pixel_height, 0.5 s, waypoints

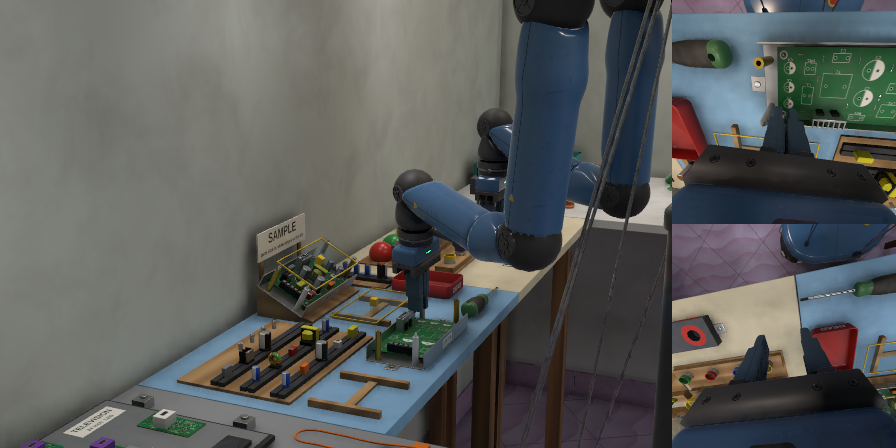R 326 533 2058, 0 100 0, -43 0 -90, 46. L 150 603 1792, 5 99 10, -57 11 -81, 8. Base. Camera 650, 0 24 97, 100 1 0

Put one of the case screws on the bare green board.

R491230117 L417304042500500500493
